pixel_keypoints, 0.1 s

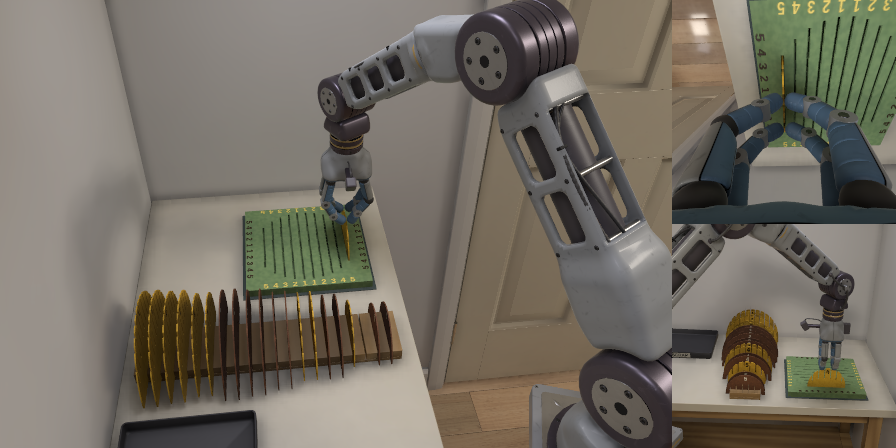R 18 -24 1226, 0 77 64, -99 7 -9, 1, tips 18 -8 146, 18 9 145, -18 9 146, -18 -8 146. Base. Camera 854, 0 -77 -64

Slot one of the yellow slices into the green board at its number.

R508393468513473470499474469t500498500i500500500m500500500r500498500 B500500500
